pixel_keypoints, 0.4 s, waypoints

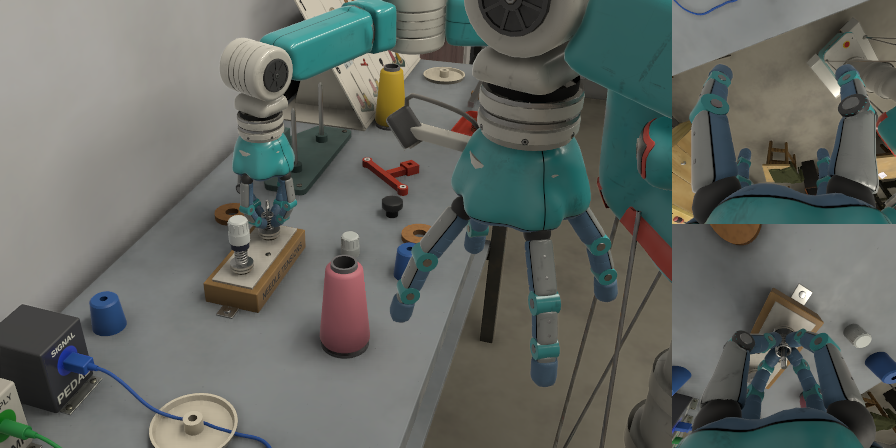R -94 -11 1033, 2 85 53, 82 29 -49, 12, tips 0 -13 122, 12 0 122, 0 12 122, -13 0 122. L 118 51 516, 2 85 52, -13 -52 85, 126, tips 0 73 123, 73 0 123, 0 -73 123, -73 0 123. Base. Camera 599, -1 -85 -52

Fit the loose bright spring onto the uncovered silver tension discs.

R425370500422482501442493499t500498500i502500500m500502500r498500500 L687373500 B500500500
